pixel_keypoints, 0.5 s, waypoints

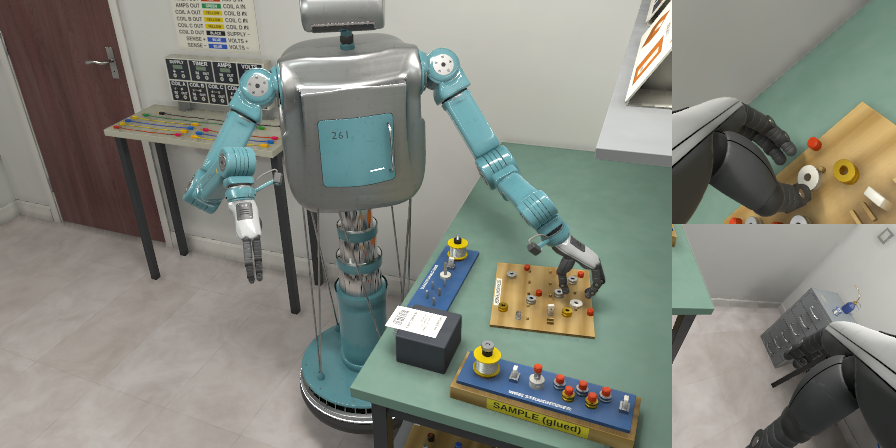R -176 83 1412, 7 87 49, 12 49 -87, 96, tips 15 -12 123, 21 106 124, 4 106 125. L 558 153 1483, 7 87 50, -96 -8 28, 33, tips 15 -23 124, 23 -70 126, 7 -71 125. Base. Camera 1778, -7 -87 -49

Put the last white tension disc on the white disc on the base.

R412483500 L744549510727611509748615510t500499500i501501500m500501500 B500500500
